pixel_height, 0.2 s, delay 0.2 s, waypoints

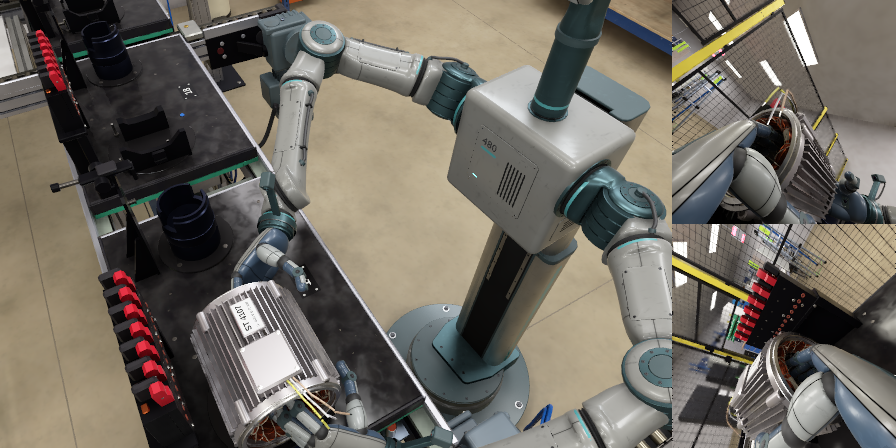R -96 640 378, 45 -10 -89, -82 34 -45, 89, tips 15 -3 122, 22 105 119, 4 98 123, -12 99 120, -28 101 99. L -36 680 281, -44 -10 89, 78 45 44, 93, tips 15 8 122, 24 -106 118, 4 -103 123, -13 -104 120, -28 -100 99. Camera 844, 0 77 64, 100 0 0

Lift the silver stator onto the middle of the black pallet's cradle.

R271301204500501499497t500500500i499493502m500501500r500500500l500499501 L313380165499501500500t499501500i501499499m501501500r500500500l500501500
